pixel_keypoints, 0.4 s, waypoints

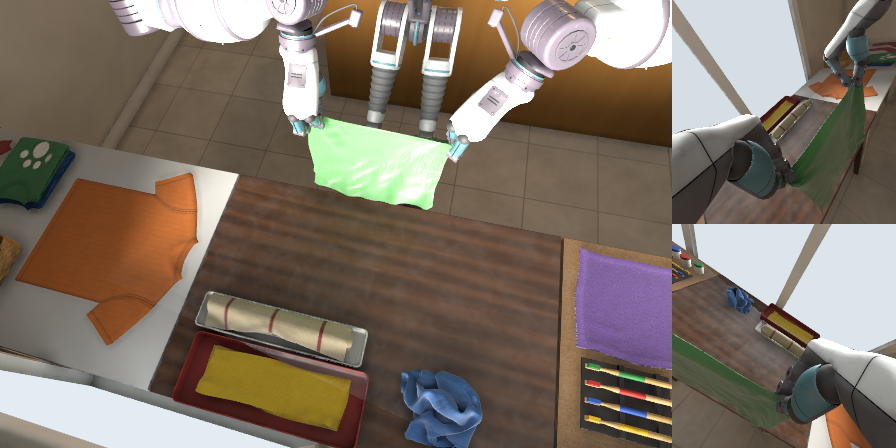R -44 -217 888, 13 22 97, -24 95 -19, 0, tips 20 51 153, 32 61 155, 6 62 155. L 240 -160 838, -3 30 95, 68 -69 24, 0, tips 14 -57 150, 30 -55 152, 7 -67 157. Base. Camera 1812, -7 -45 -89

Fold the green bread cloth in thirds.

R466314511479351509475367507t505530487i497480490m501489494 L638344511621388509614400507t510477490i498514493m500516492 B500500500
